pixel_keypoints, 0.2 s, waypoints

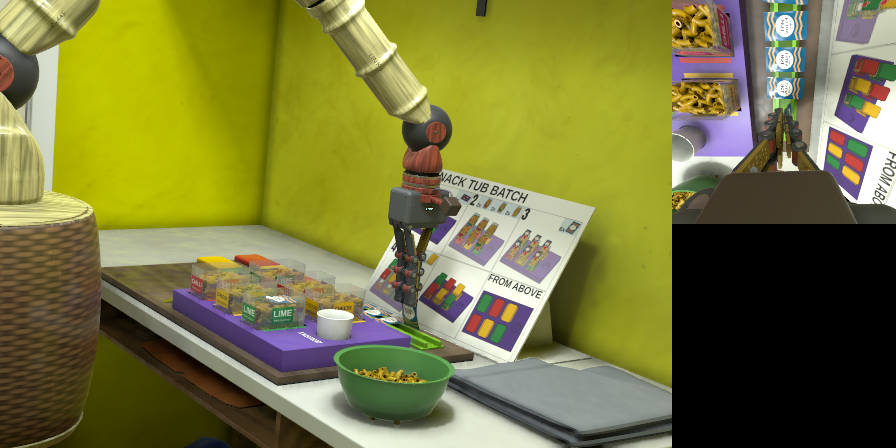R 123 117 1879, -9 98 19, 79 -4 61, 1. Base. Camera 1314, 9 -98 -18

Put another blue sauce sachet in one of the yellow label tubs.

R571450492560556493567555491 B500500500
